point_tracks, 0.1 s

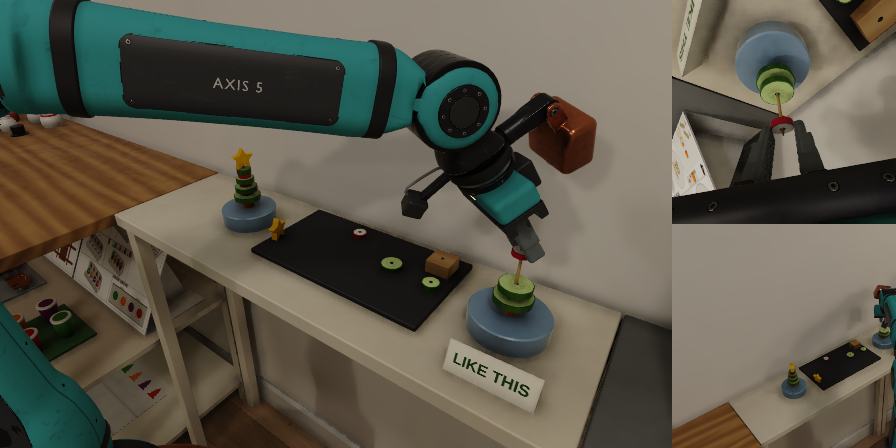R 232 25 535, 57 65 50, -20 -48 85, 24. Camera 429, -3 -87 -49
0: (485.0, 174.1, 0.475)
1: (534.5, 252.4, 0.516)
2: (514.0, 234.1, 0.553)

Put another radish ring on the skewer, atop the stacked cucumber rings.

0: (481.0, 200.5, 0.491)
1: (524.1, 269.2, 0.542)
2: (514.5, 259.8, 0.560)
